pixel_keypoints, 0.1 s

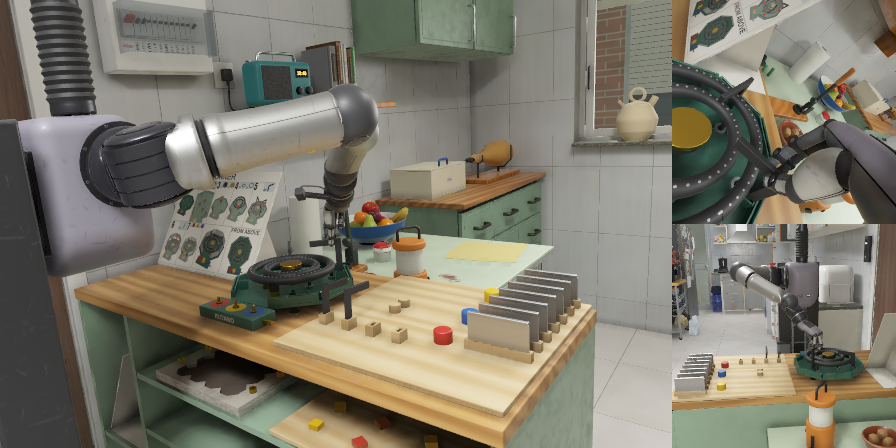R -12 37 1176, -2 97 23, -6 -23 97, 1, tips 12 32 105, 20 45 106, 5 46 105, -8 36 47. Base. Camera 390, -8 -98 -20

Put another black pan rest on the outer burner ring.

R495449502494527505494525499t502515495i498492497m499493496r500500500 B500500500
